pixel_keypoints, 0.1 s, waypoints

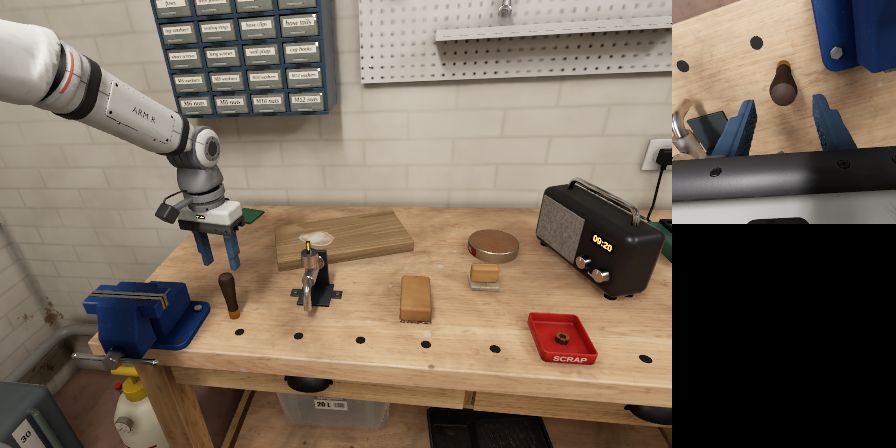R -220 70 759, 7 88 48, -94 -11 33, 50. Camera 550, -6 -88 -48

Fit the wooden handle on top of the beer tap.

R377502531406585529376577528
